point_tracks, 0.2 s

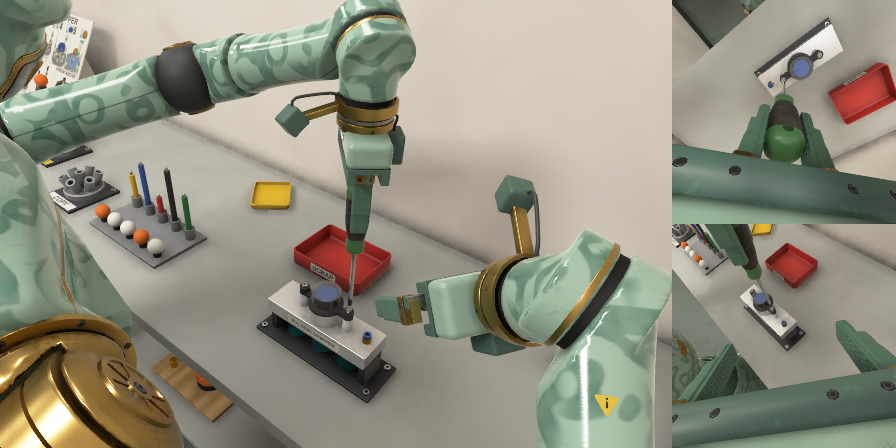R 106 76 504, -27 13 95, 95 -14 29, 110. L 26 -13 603, -5 82 57, -8 -58 81, 32. Base. Camera 614, 5 -82 -57
0: (505.7, 297.6, 0.389)
1: (379.2, 306.8, 0.485)
2: (489.0, 284.3, 0.522)
10: (363.8, 123.4, 0.534)
11: (353.6, 201.8, 0.624)
12: (358.4, 224.8, 0.582)
base: (0.000, 0.000, 0.000)

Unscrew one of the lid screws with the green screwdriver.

0: (505.3, 297.8, 0.389)
1: (378.7, 306.9, 0.485)
2: (488.9, 284.4, 0.522)
10: (363.6, 122.5, 0.533)
11: (354.9, 207.7, 0.610)
12: (356.8, 216.7, 0.594)
